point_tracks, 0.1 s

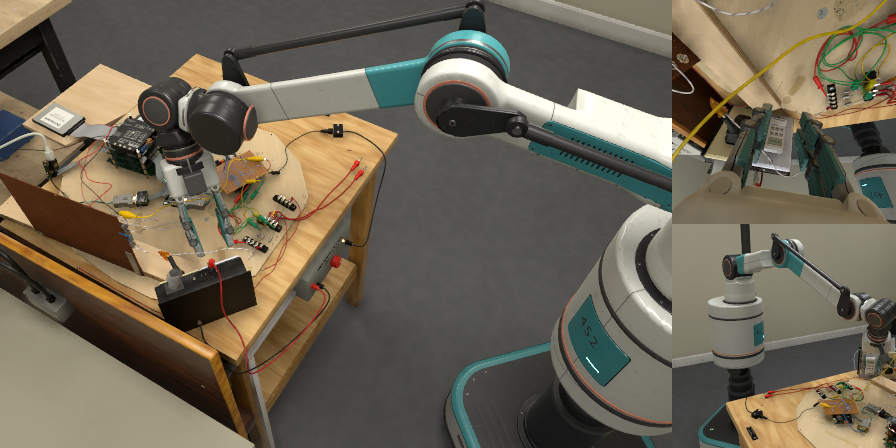R -227 24 1053, 18 87 47, 91 -33 26, 42. Camera 947, 2 -60 -80
0: (190.8, 176.5, 0.997)
1: (193.5, 241.8, 1.045)
2: (226.5, 230.5, 1.061)

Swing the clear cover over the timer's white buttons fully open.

0: (193.9, 193.9, 1.004)
1: (196.4, 257.9, 1.052)
2: (229.1, 246.4, 1.069)
